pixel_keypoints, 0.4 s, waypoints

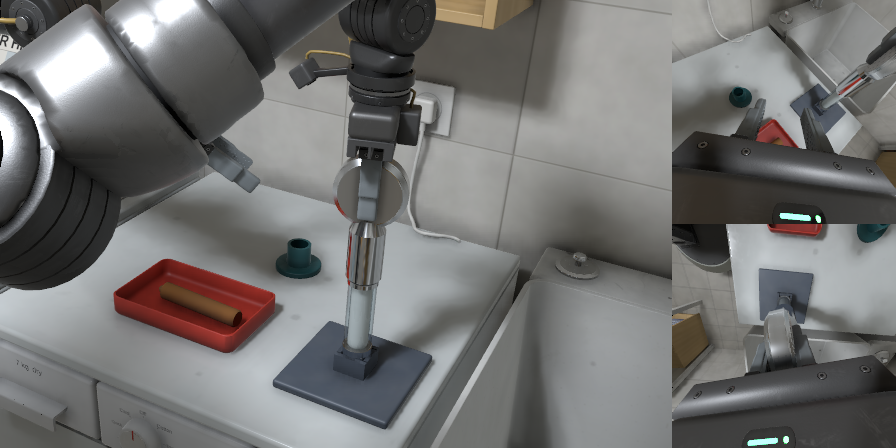R 37 -23 865, -6 89 46, 15 -44 88, 24. L -113 -65 971, 70 53 48, 24 46 -86, 50. Base. Camera 608, 6 -89 -46

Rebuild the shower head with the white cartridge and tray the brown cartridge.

R542311500527475506538459494 L330334500412437500404404500 B500500500
